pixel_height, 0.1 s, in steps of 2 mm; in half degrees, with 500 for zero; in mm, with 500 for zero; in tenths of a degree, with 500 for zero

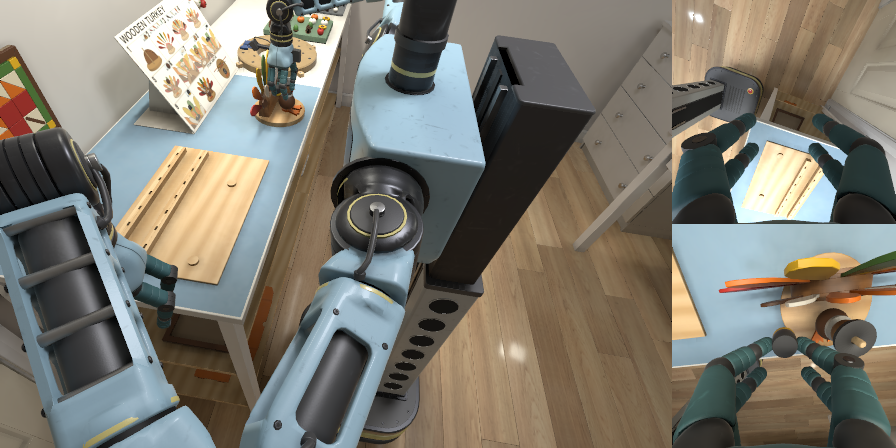R -110 554 989, 0 100 0, 25 0 97, 20, tips 19 -17 131, 19 19 132, -19 27 131, -19 -28 131. L -218 430 211, 0 100 0, -98 0 -21, 58, tips 19 37 131, 19 -37 131, -19 -37 131, -19 36 131. Base. Camera 1468, 6 75 65, 100 -8 0

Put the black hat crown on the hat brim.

R289069474500492499486t500510497i500484495m500500500r500500500 L131310519500500500501t500500500i500500500m500500500r500500500
